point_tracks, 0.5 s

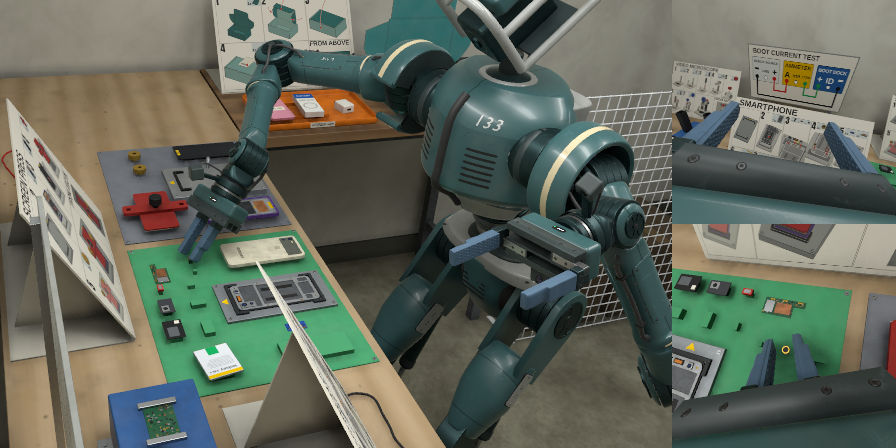R -275 52 1487, -52 85 -6, -73 -41 55, 23. L 184 60 919, -84 30 -46, -54 -36 76, 110. Base. Camera 862, 10 -85 -51
0: (223.2, 196.8, 1.494)
1: (196.7, 255.6, 1.475)
2: (182.5, 245.9, 1.499)
10: (564.5, 242.0, 0.974)
11: (455.6, 252.6, 0.968)
12: (533.3, 298.6, 0.870)
base: (0.000, 0.000, 0.000)

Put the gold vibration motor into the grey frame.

0: (223.4, 196.7, 1.494)
1: (194.2, 253.7, 1.480)
2: (185.3, 247.6, 1.495)
